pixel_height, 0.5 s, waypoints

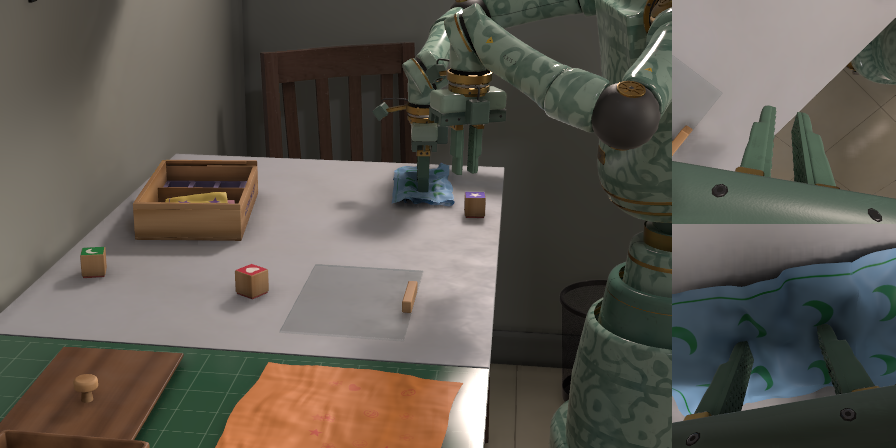R 165 635 2059, 0 100 0, 5 0 100, 56. L 202 499 1699, -1 100 0, 95 1 32, 16. Base. Camera 650, 0 33 94, 100 0 0

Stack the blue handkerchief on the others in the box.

R422183009500500500500 L464165151 B500500500
